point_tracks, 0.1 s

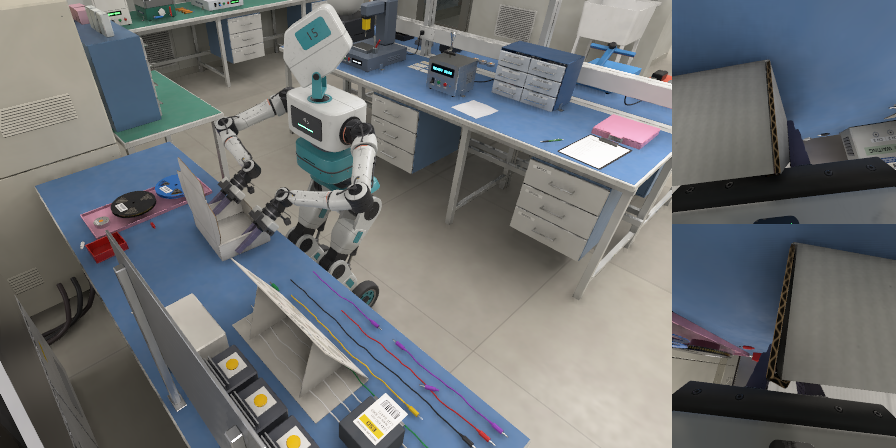R -519 -35 1764, -68 73 -7, 59 50 -64, 32. L -365 90 1630, -68 74 -1, 56 51 -65, 13. Base. Camera 1909, 0 -78 -62
0: (226.9, 192.8, 1.772)
1: (203.5, 211.2, 1.781)
2: (208.7, 217.5, 1.748)
10: (258.9, 223.5, 1.631)
11: (238.9, 249.7, 1.619)
12: (235.1, 244.8, 1.641)
base: (0.000, 0.000, 0.000)

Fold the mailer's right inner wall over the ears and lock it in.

0: (226.4, 193.4, 1.773)
1: (203.2, 211.9, 1.782)
2: (207.9, 217.8, 1.751)
10: (260.7, 228.3, 1.645)
11: (240.1, 253.7, 1.629)
12: (236.3, 248.9, 1.650)
